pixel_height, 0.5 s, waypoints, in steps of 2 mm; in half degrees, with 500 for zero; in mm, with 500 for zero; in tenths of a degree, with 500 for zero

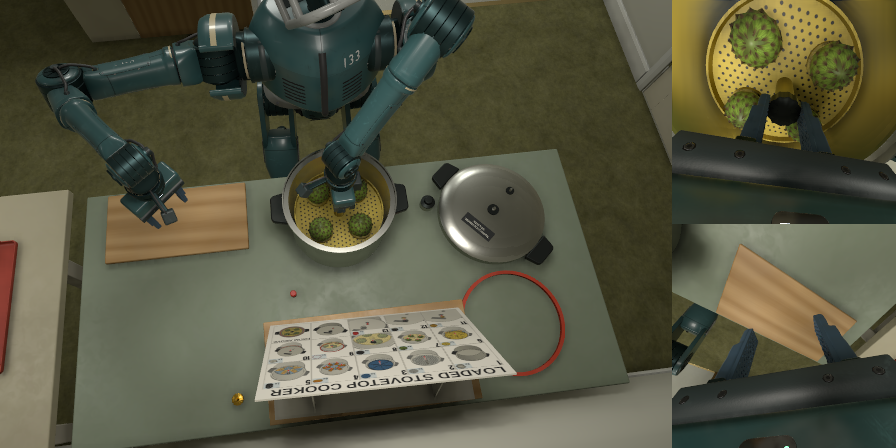R -351 939 368, 0 100 0, -63 0 -78, 68. L 17 1029 429, 0 100 0, -17 0 98, 33. Base. Camera 1962, 1 94 34, 100 -1 0

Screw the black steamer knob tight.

R168209512 L338200466500610500490 B500500500
